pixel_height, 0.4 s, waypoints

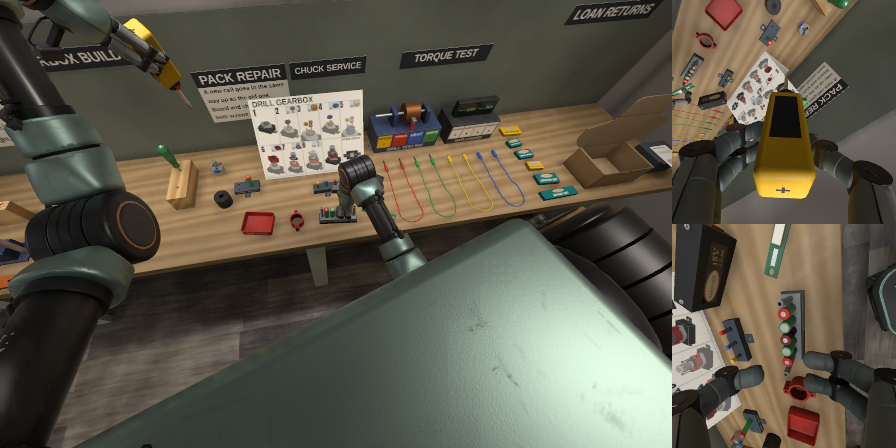R 19 673 464, -13 95 30, 3 30 -95, 34, tips 0 -26 129, 12 25 131, -12 25 131. L -338 234 488, 15 78 60, -74 -32 60, 36, tips 0 27 145, 12 -26 146, -12 -26 146. Base. Camera 819, 0 87 49, 100 0 0

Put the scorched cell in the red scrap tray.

R339201121480500491498t500501500i500499499m500499499 L146049586500500500485t500473490i500521493m500520494 B500500500
